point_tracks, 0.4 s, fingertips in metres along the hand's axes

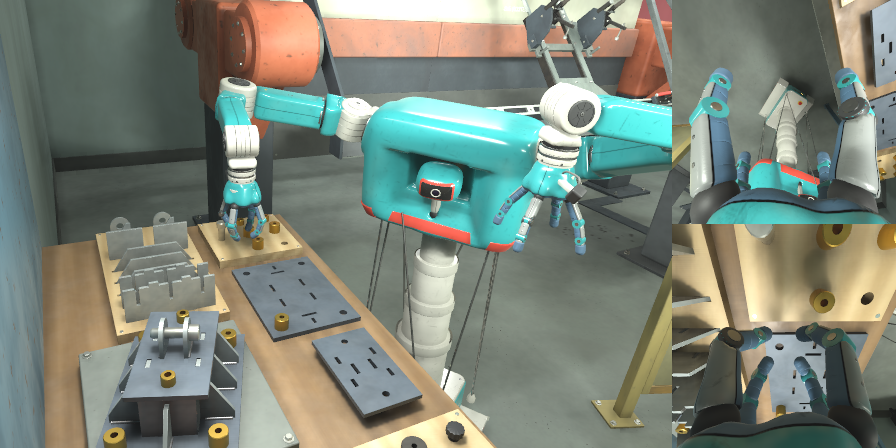R -214 16 1207, -6 90 43, 95 19 -26, 39, tips 0 -26 123, 26 0 123, 0 26 123, -27 0 123. L 344 15 899, -7 90 42, -68 27 -68, 126, tips 0 73 123, 73 0 123, 0 -73 123, -73 0 123. Base. Camera 616, 7 -90 -43
0: (240.9, 181.3, 1.156)
1: (230.1, 227.7, 1.215)
2: (253.4, 232.6, 1.200)
3 thumb: (0.000, -0.026, 0.123)
4 index: (0.026, 0.000, 0.123)
5 middle: (0.000, 0.026, 0.123)
6 ring: (-0.027, 0.000, 0.123)
10: (553.5, 165.3, 0.849)
11: (517.5, 244.6, 0.850)
12: (553.3, 220.7, 0.949)
13 thumb: (0.000, 0.073, 0.123)
14 index: (0.073, 0.000, 0.123)
15 middle: (0.000, -0.073, 0.123)
16 ring: (-0.073, 0.000, 0.123)
base: (0.000, 0.000, 0.000)

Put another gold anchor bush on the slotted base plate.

0: (240.2, 184.2, 1.166)
1: (229.0, 230.0, 1.225)
2: (252.2, 235.0, 1.210)
4 index: (0.027, 0.000, 0.123)
5 middle: (0.000, 0.027, 0.123)
6 ring: (-0.027, 0.000, 0.124)
10: (553.6, 165.7, 0.848)
11: (517.6, 245.0, 0.849)
12: (553.4, 221.1, 0.949)
